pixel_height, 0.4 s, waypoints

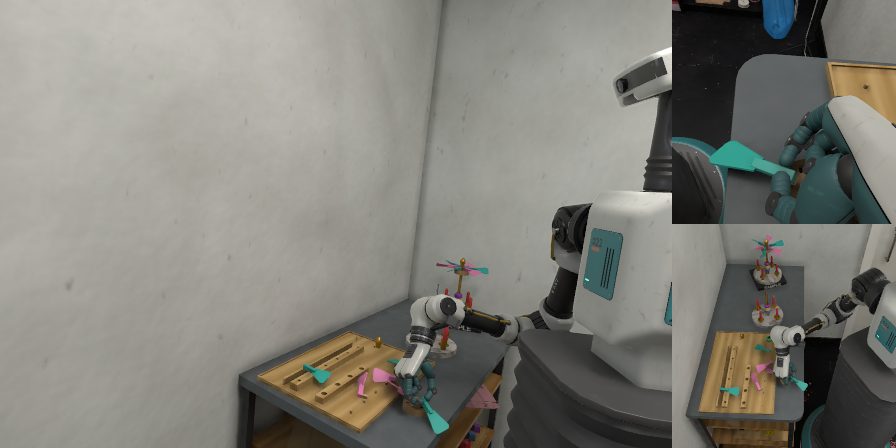R 257 513 869, 34 90 -26, -83 16 -53, 1, tips 18 34 107, 19 55 108, 7 45 63, -10 43 56, -22 42 51. Base. Camera 545, 1 12 99, 100 -9 0

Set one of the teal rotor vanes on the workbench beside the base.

R424397047500500500499t501506496i501495498m500500499r500500500l501500501 B500500500
